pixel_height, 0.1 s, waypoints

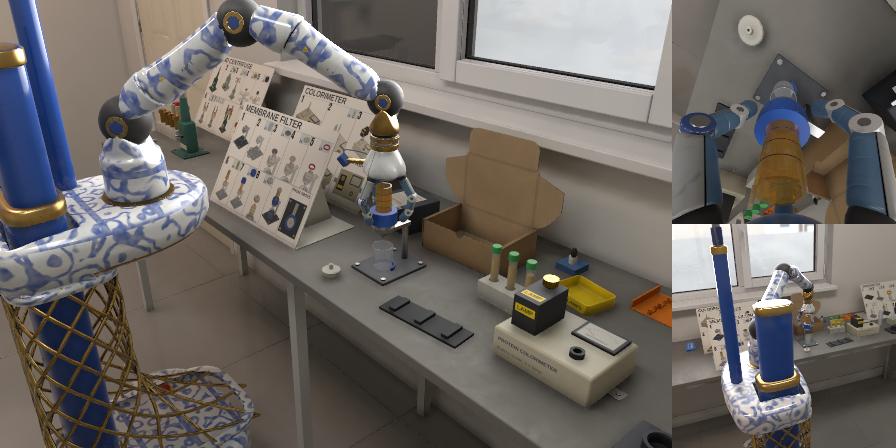R 88 550 1199, -1 100 -1, 74 1 67, 69, tips 0 -42 146, 37 22 147, -36 21 146. Base. Camera 689, -1 43 90, 100 3 0

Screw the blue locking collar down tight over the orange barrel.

R383213139500392501499t500500500i501500500m500500500 B500500501
